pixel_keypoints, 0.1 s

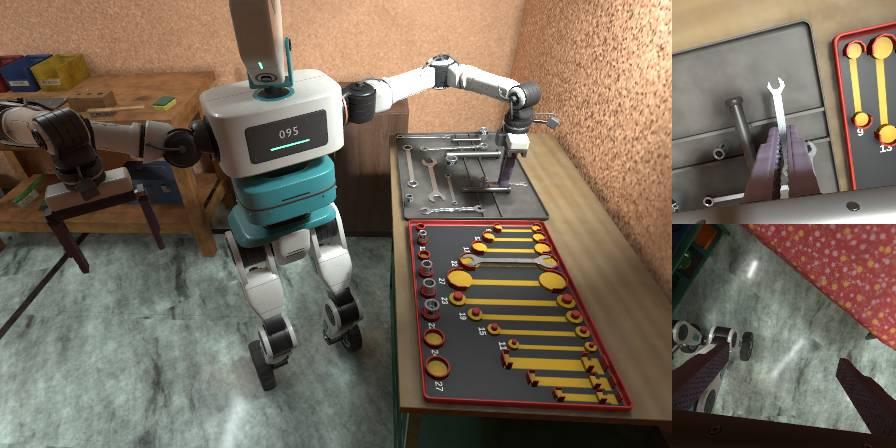R -415 57 811, 5 78 62, -90 31 -31, 128. L 489 -124 1216, 5 77 63, -14 63 -76, 8. Base. Camera 787, -5 -78 -63

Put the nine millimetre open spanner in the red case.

R263468500 L682397463673455467671449462 B500500500
